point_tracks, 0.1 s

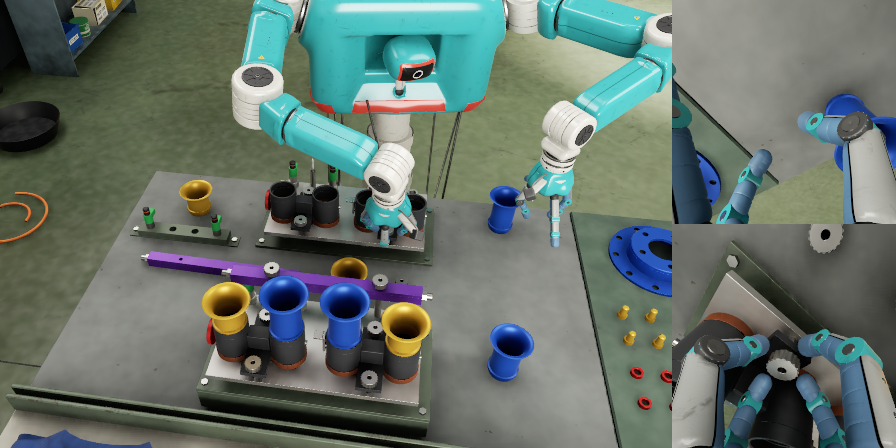R 105 10 1191, 7 48 87, -98 -14 15, 35, tips 0 -25 123, 24 0 123, 0 24 123, -23 0 123. L 412 -22 1194, 0 72 70, -100 2 -3, 34, tips 0 24 123, 96 0 109, 0 -23 123, -96 0 109. Base. Camera 916, 0 -72 -69
0: (387.5, 197.1, 1.086)
1: (400.5, 230.0, 1.187)
2: (373.5, 226.3, 1.195)
3: (0.000, -0.025, 0.123)
4: (0.024, 0.000, 0.123)
5: (0.000, 0.024, 0.123)
6: (-0.023, 0.000, 0.123)
10: (554.0, 165.8, 1.110)
11: (525.2, 212.5, 1.193)
12: (551.5, 211.9, 1.194)
13: (0.000, 0.024, 0.123)
14: (0.096, 0.000, 0.109)
15: (0.000, -0.023, 0.123)
16: (-0.096, 0.000, 0.109)
base: (0.000, 0.000, 0.000)

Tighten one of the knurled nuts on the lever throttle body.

0: (395.7, 196.8, 1.087)
1: (399.0, 226.3, 1.195)
2: (374.9, 229.2, 1.189)
3: (0.000, -0.021, 0.123)
4: (0.020, 0.000, 0.123)
5: (0.000, 0.020, 0.123)
6: (-0.020, 0.000, 0.123)
10: (554.0, 165.6, 1.110)
11: (525.2, 212.3, 1.193)
12: (551.6, 211.8, 1.194)
16: (-0.095, 0.000, 0.109)
